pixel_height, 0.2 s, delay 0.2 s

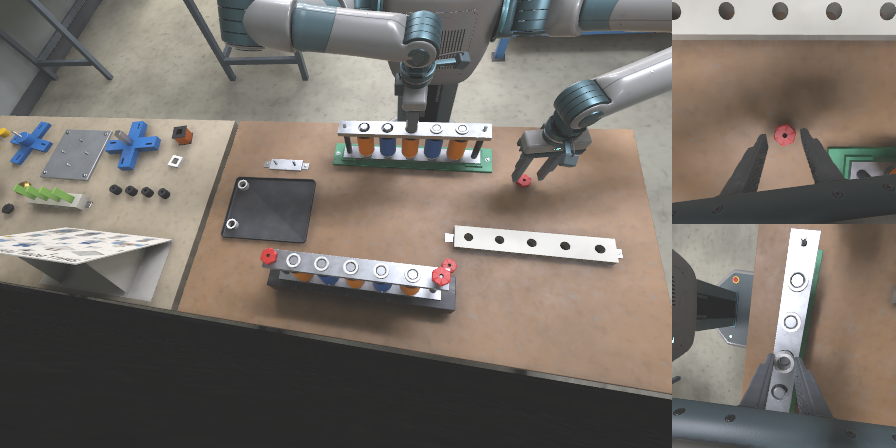R 92 671 559, 2 99 14, -16 14 -98, 30. L 391 800 446, 0 100 0, -100 0 1, 52. Base. Camera 844, -15 91 39, 99 16 0

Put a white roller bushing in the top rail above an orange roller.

R411122165500500500470 L527174044 B500500500
